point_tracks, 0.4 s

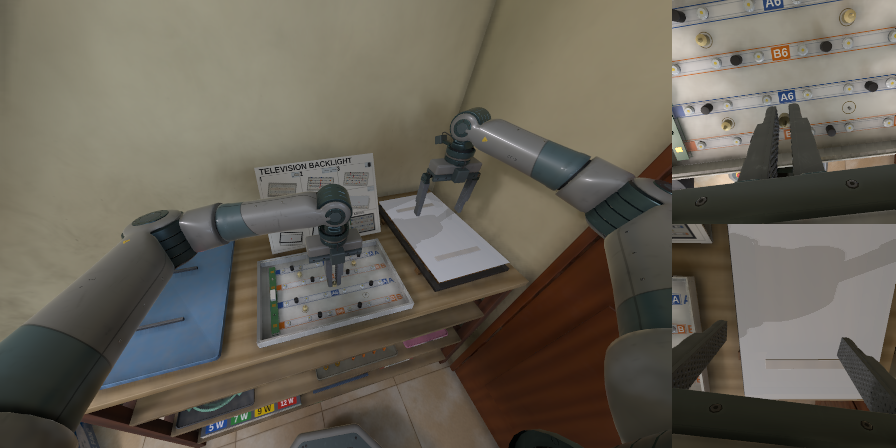R 327 -47 717, 0 75 66, 99 -9 10, 128. L -6 158 629, -1 76 65, 97 -16 20, 13. Base. Camera 610, 0 -75 -66
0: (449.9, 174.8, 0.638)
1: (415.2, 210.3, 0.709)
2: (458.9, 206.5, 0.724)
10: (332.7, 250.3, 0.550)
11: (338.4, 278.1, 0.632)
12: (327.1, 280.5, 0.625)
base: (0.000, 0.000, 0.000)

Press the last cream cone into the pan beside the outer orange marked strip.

10: (367.9, 253.4, 0.562)
11: (367.2, 280.6, 0.642)
12: (360.6, 282.1, 0.638)
